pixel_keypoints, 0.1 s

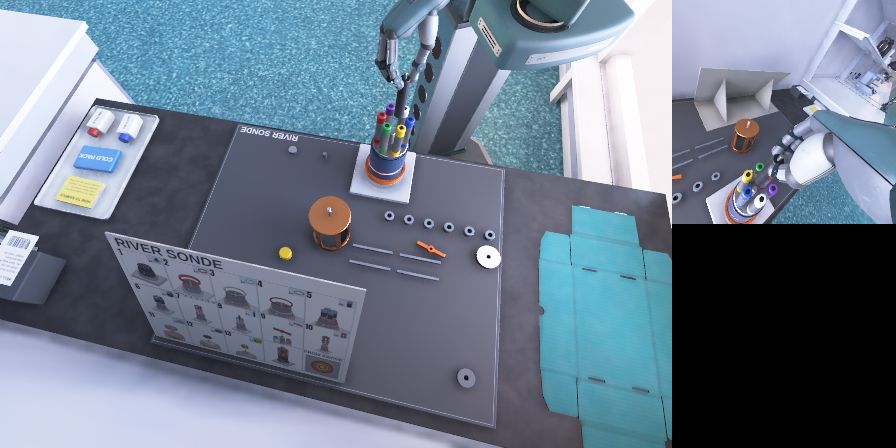R 115 -248 529, 10 60 80, -97 25 -7, 11, tips 15 32 124, 24 58 125, 7 58 126. Base. Camera 732, -2 -36 -93

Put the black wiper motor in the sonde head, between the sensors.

R574164513571284513560287513t502519494i498491497m499491496 B500500500
